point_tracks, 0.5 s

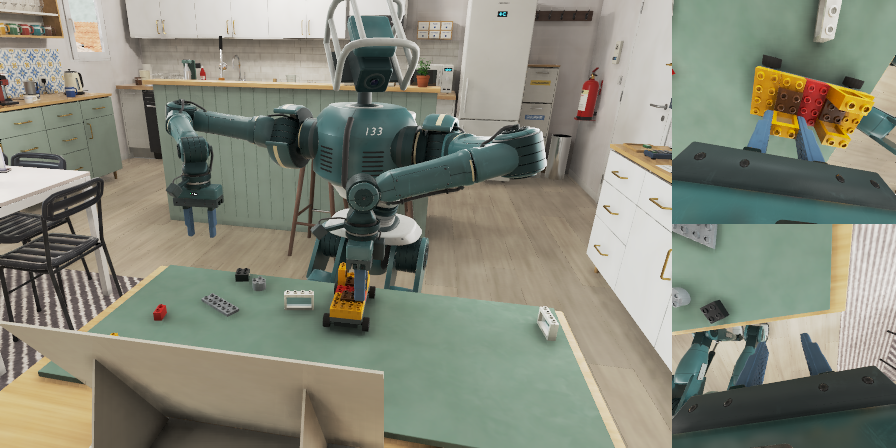R -340 19 1143, -1 93 36, -99 -6 11, 46. L 51 134 923, 1 93 37, 17 -36 92, 31. Base. Camera 546, 1 -93 -36
0: (196.2, 184.8, 1.100)
1: (213.5, 231.1, 1.140)
2: (188.5, 229.6, 1.147)
10: (360.9, 234.8, 0.879)
11: (361.4, 282.7, 0.946)
12: (358.5, 295.1, 0.899)
base: (0.000, 0.000, 0.000)

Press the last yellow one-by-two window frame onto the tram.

0: (196.3, 184.8, 1.100)
1: (213.6, 231.1, 1.140)
2: (188.7, 229.6, 1.147)
10: (360.8, 234.3, 0.878)
11: (361.7, 280.9, 0.951)
12: (358.1, 296.2, 0.894)
